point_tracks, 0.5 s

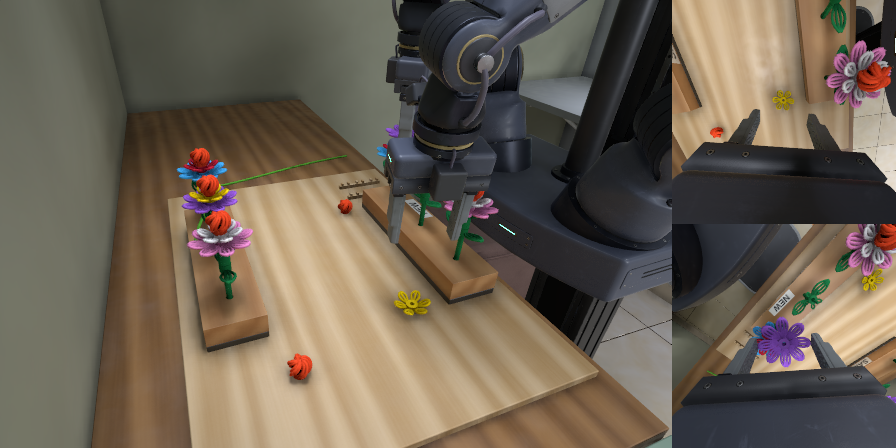R 124 -158 705, -3 85 52, -31 49 -81, 77. L 112 8 531, -3 78 63, 99 -5 10, 68. Base. Camera 432, 2 -85 -53
0: (417.6, 54.0, 0.642)
1: (413.0, 121.2, 0.744)
2: (403.1, 139.0, 0.666)
10: (441.0, 144.8, 0.455)
11: (456.2, 227.6, 0.536)
12: (389.3, 230.8, 0.526)
base: (0.000, 0.000, 0.000)

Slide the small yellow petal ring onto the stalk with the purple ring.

0: (435.4, 60.1, 0.644)
1: (430.3, 126.4, 0.746)
2: (418.8, 144.3, 0.669)
10: (431.6, 208.3, 0.498)
11: (446.6, 276.6, 0.578)
12: (384.5, 279.9, 0.568)
